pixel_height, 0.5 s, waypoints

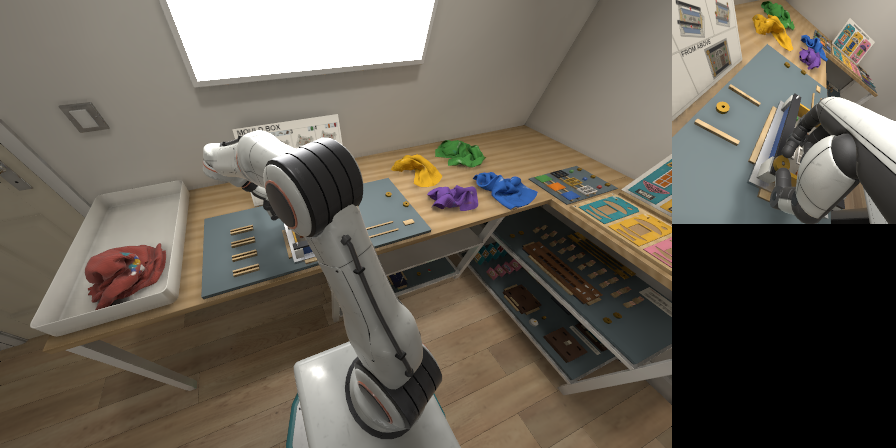R -162 586 574, 1 100 0, 97 -1 26, 7, tips 21 46 155, 25 85 156, 9 64 89, -15 61 79, -31 59 72. Base. Camera 669, 0 74 68, 100 0 0

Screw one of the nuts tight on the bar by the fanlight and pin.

R288216081500539500493t506516492i503486493m500500500r500500499l501500501 B500500500
